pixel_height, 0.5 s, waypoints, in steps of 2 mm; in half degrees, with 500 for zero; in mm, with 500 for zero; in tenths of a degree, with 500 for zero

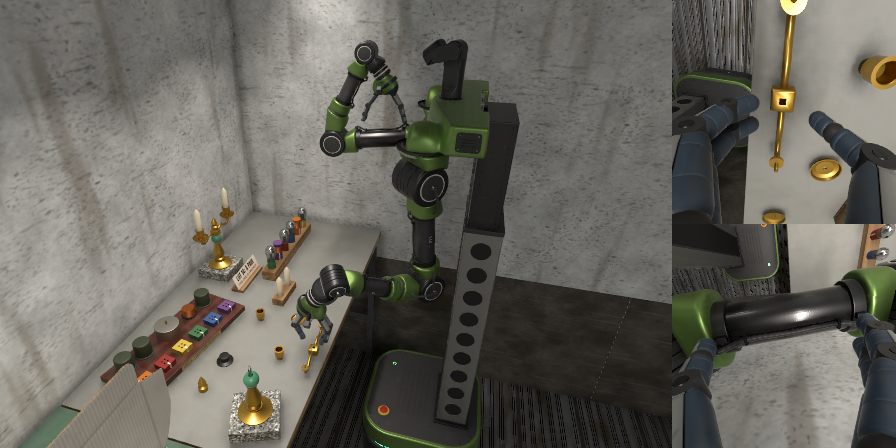R 172 465 1609, 0 100 0, -96 0 28, 126, tips 0 -75 146, 12 74 147, -12 74 147. L -79 986 1039, 0 100 0, -98 0 22, 46, tips 0 32 145, 12 -31 146, -12 -31 147. Base. Camera 1854, 0 49 87, 100 1 0

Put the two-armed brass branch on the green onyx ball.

R383117695500500500500 L313347409500500500501t500500500i500500500m500500500 B500500500
